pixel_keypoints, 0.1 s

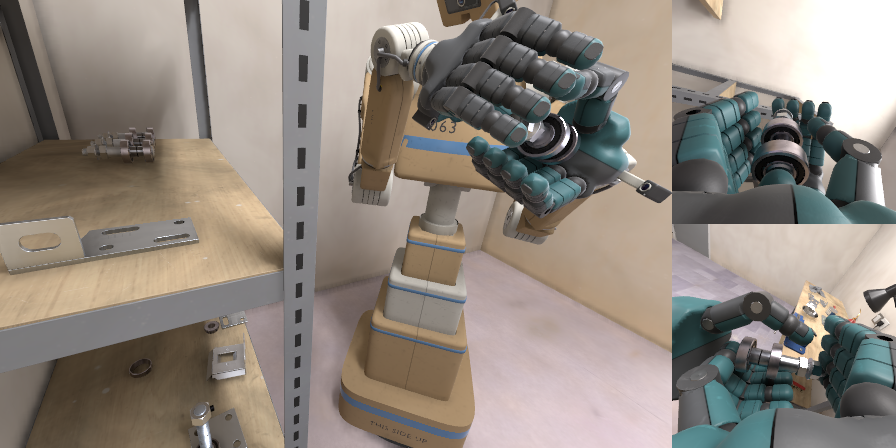R 239 -119 345, 51 64 -58, -65 -16 -74, 118, tips 0 -77 181, 43 67 184, 14 67 184, -14 67 184, -43 67 184. L 230 -106 346, -79 0 -61, 40 -76 -52, 69, tips 0 49 180, 43 -46 183, 14 -46 183, -14 -46 183, -43 -46 183. Camera 648, 7 -91 -40

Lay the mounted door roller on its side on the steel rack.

R628284501714371487699303520t500522503i500491501m500491501r500489501l500489501 L739390547741310555680419560t500505500i500496500m500496500r500496500l500496500
